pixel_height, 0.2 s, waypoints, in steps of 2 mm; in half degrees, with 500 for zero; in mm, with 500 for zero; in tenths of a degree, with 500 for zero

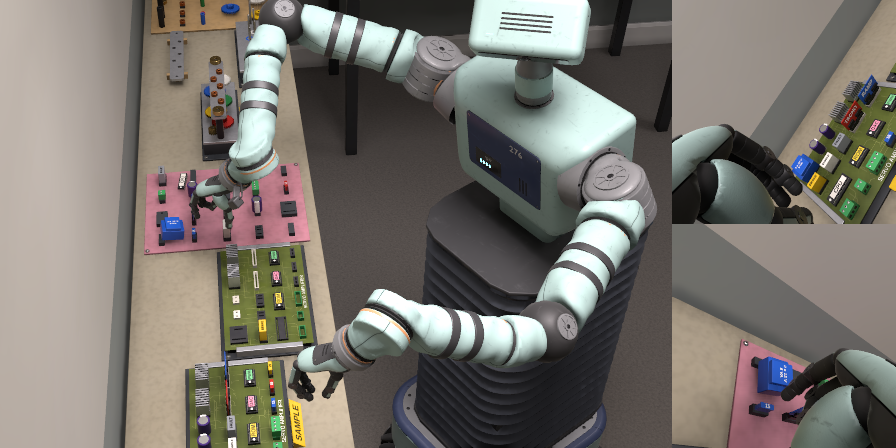R -240 1269 1421, 1 100 0, -91 1 41, 39, tips 13 4 104, 13 75 105, 5 36 62. L -25 1135 893, 0 100 0, 99 0 -14, 10, tips 13 -28 105, 18 -51 105, 4 -51 106. Base. Camera 2160, 0 67 74, 100 0 0

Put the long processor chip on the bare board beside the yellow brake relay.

R196187445501560500503t500498500i500501500m500500500 L317391512500500500499t500500500i500500501m500500500 B500501500
